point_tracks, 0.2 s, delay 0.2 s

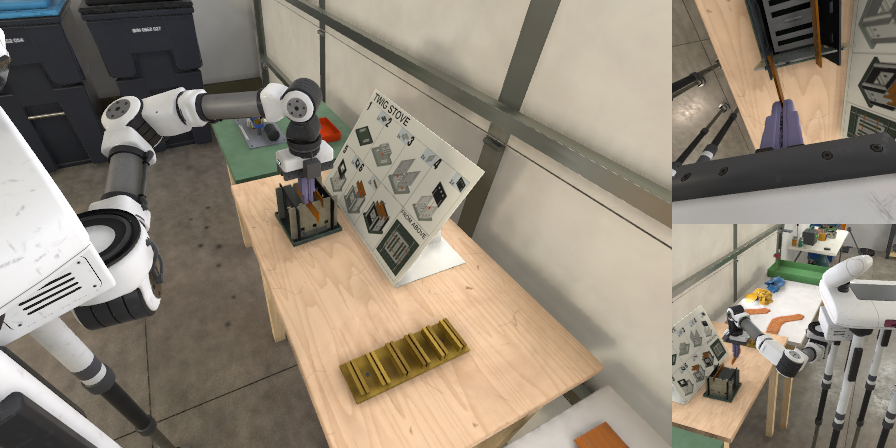R -66 -61 803, -1 75 66, 89 -30 36, 1. Base. Camera 653, 2 -75 -67
0: (303.6, 149.0, 0.723)
1: (301.7, 197.2, 0.799)
2: (310.2, 194.6, 0.807)
base: (0.000, 0.000, 0.000)

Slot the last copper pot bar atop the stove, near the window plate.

0: (294.2, 134.6, 0.787)
1: (293.5, 180.4, 0.863)
2: (301.0, 178.4, 0.870)
